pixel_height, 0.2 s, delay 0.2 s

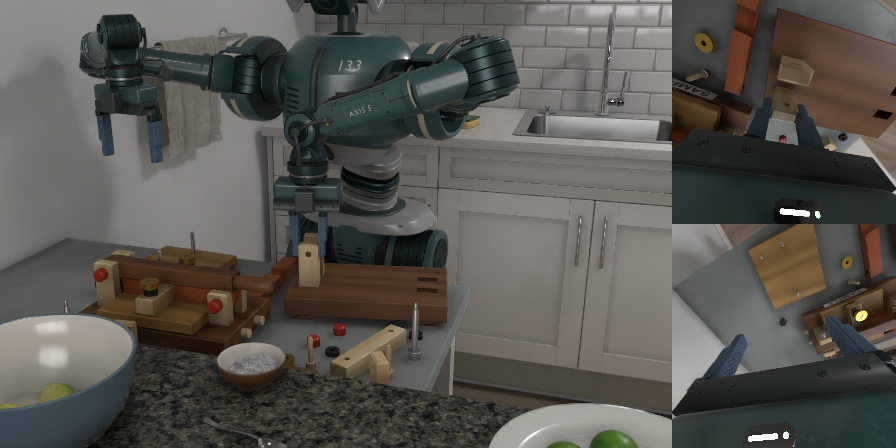R -370 292 1315, 1 100 0, 86 0 -52, 110. L -49 437 1197, -1 100 0, 99 0 -13, 33. Base. Camera 543, 0 31 95, 100 1 0

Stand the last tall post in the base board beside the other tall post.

R130151251500500500500 L308248106500500500511 B500500500
